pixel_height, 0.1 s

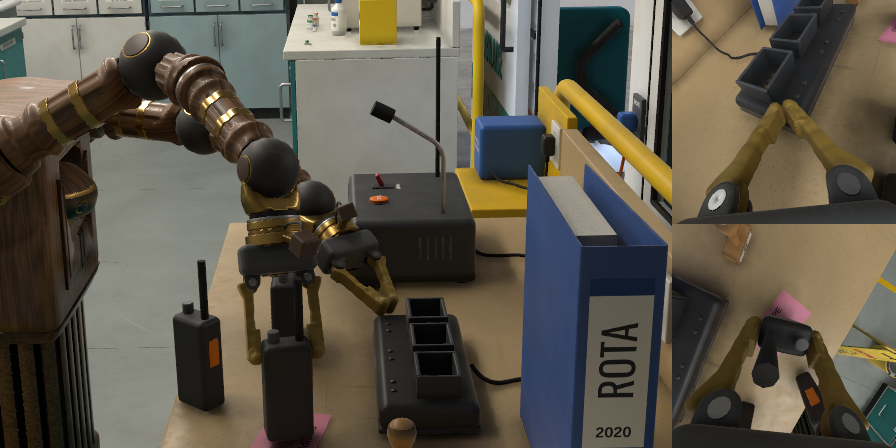R -70 524 1164, 8 93 -37, -98 0 -20, 55. L 56 583 1444, 50 49 -71, -82 -1 -58, 0. Camera 640, -1 31 95, 100 2 0

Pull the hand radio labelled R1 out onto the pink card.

R286352110500500500490 L384308048501500501500
